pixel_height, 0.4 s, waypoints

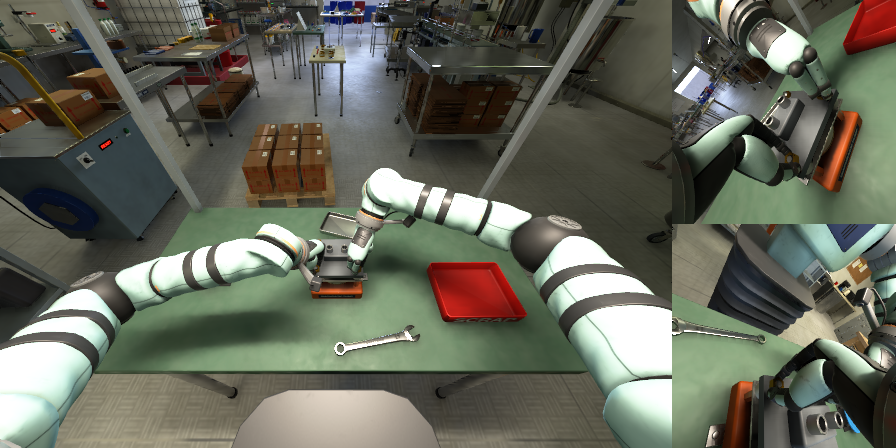R 54 477 300, 0 100 0, -58 0 -81, 5, tips 13 26 104, 14 50 106, 6 37 53. L -50 477 302, 0 100 -1, -43 -1 -90, 4, tips 14 -27 104, 13 -51 105, 6 -37 54. Base. Head 0 42. Camera 598, 0 73 69, 100 0 0

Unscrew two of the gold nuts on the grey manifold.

R357267121499434499495t502515495i502485494m500500500 L315267121501435500496t500487496i502513495m500500500 B500500500
